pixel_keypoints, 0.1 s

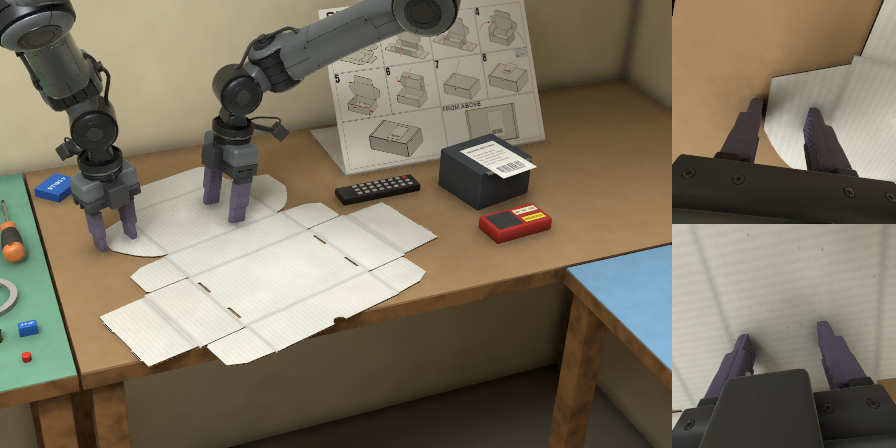R -190 -31 1755, -15 89 43, -63 -42 65, 66. L -358 19 1672, 4 83 56, 77 -38 51, 43. Base. Camera 917, 2 -85 -53

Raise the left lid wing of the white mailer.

R397382501404495500375462502 L273420503301503502270525504 B500500500
